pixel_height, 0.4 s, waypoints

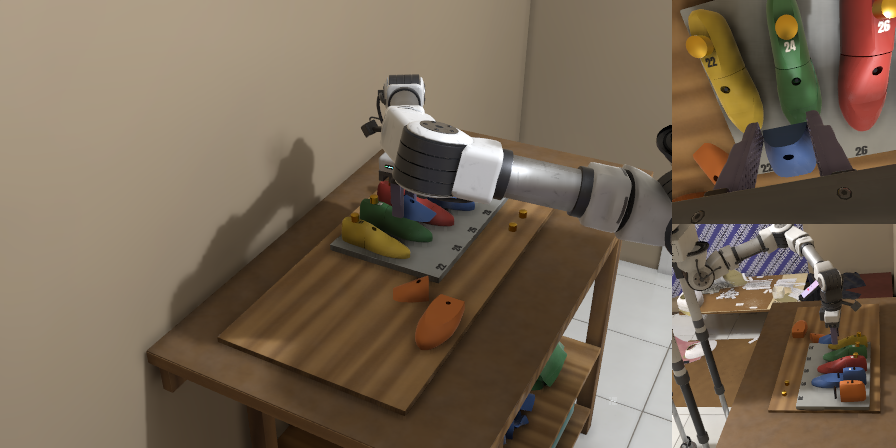R 95 823 1356, 1 100 -1, 52 0 85, 41. Base. Camera 928, -2 54 84, 100 4 0

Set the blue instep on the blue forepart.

R421170111500500500490 B500500500
